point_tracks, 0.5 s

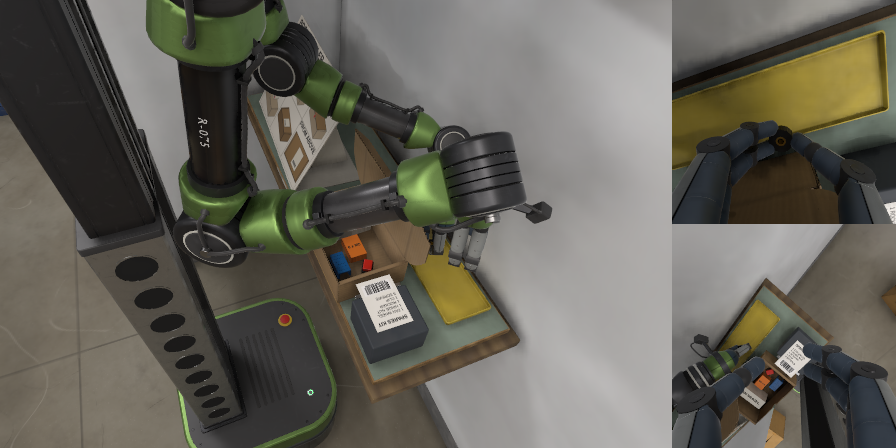R 199 29 669, 10 59 80, -39 77 -51, 39, tips 0 -29 146, 12 28 147, -12 27 147. L 212 44 988, -1 63 78, -3 77 -63, 13, tips 0 15 144, 12 -15 146, -12 -15 146. Base. Camera 885, 2 -63 -77
0: (481.0, 190.2, 0.573)
1: (473.0, 226.9, 0.684)
2: (463.4, 258.1, 0.654)
3: (0.000, -0.029, 0.146)
4: (0.012, 0.028, 0.147)
5: (-0.012, 0.027, 0.147)
10: (441.7, 207.1, 0.895)
11: (431.7, 249.0, 0.977)
12: (430.1, 237.0, 0.998)
13: (0.000, 0.015, 0.144)
14: (0.012, -0.015, 0.146)
15: (-0.012, -0.015, 0.146)
base: (0.000, 0.000, 0.000)

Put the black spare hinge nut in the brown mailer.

0: (480.4, 189.9, 0.573)
1: (472.5, 226.6, 0.684)
2: (462.9, 257.9, 0.654)
5: (-0.012, 0.028, 0.147)
10: (430.8, 151.3, 0.792)
11: (438.0, 200.8, 0.873)
12: (440.1, 193.2, 0.884)
13: (0.000, 0.003, 0.140)
14: (0.012, -0.005, 0.142)
15: (-0.012, -0.005, 0.142)
